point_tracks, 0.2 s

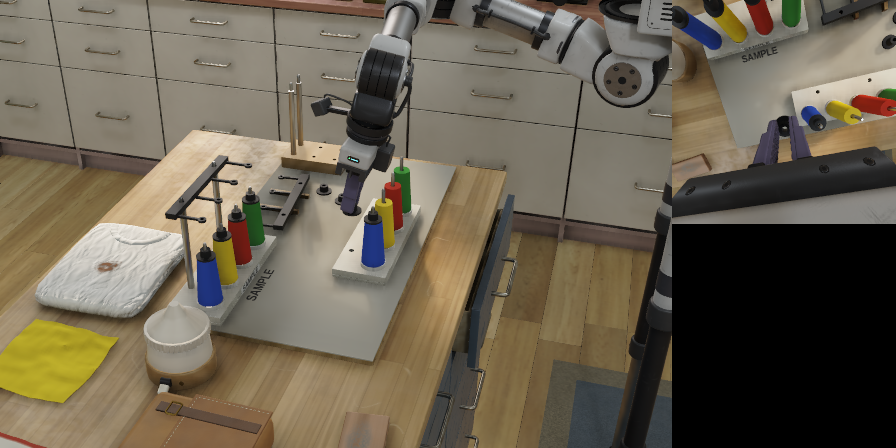R 23 -37 1436, -19 80 57, 31 -50 81, 15. Base. Camera 897, -1 -85 -52
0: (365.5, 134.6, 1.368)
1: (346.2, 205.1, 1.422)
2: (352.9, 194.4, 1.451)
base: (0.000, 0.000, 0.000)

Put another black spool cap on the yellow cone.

0: (383.9, 117.8, 1.400)
1: (365.1, 186.5, 1.456)
2: (370.3, 178.0, 1.480)
